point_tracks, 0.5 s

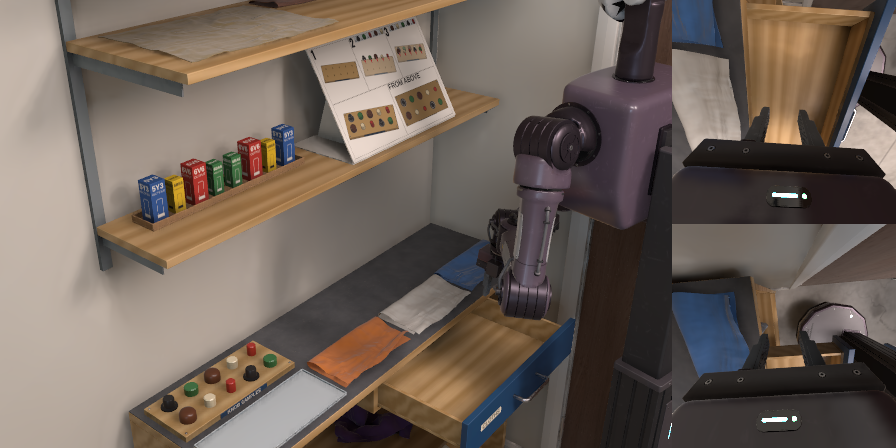R 547 69 2192, 9 84 53, 77 28 -58, 43. L 402 178 2012, -5 86 50, 76 36 -55, 41. Base. Camera 1966, -1 -89 -45
0: (536.0, 211.0, 2.128)
1: (523.7, 244.7, 2.211)
2: (544.7, 251.6, 2.174)
10: (501.8, 253.4, 1.952)
11: (504.9, 298.7, 1.995)
12: (484.0, 288.8, 2.028)
base: (0.000, 0.000, 0.000)

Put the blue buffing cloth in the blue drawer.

0: (527.3, 207.8, 2.152)
1: (515.4, 241.3, 2.234)
2: (536.1, 248.1, 2.197)
10: (492.4, 246.8, 1.982)
11: (496.8, 291.4, 2.025)
12: (476.4, 282.2, 2.059)
